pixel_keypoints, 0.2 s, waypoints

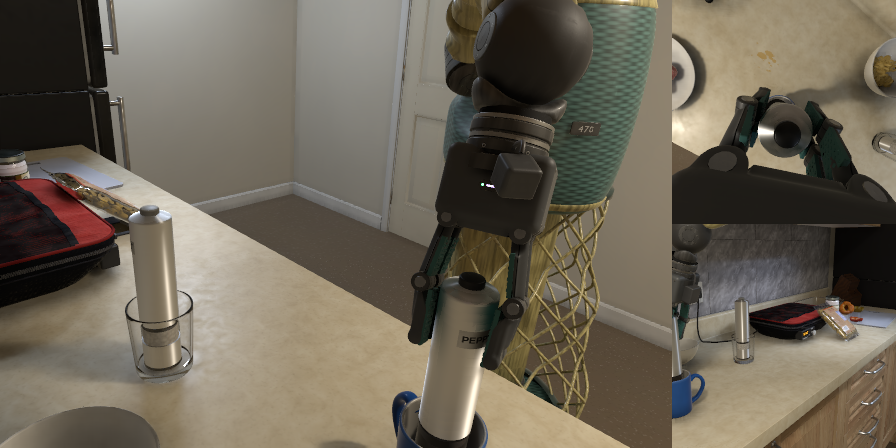R 103 87 415, -22 97 7, -88 -23 42, 46. Camera 434, 5 -92 -38

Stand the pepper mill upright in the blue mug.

R654478520653704526587669515
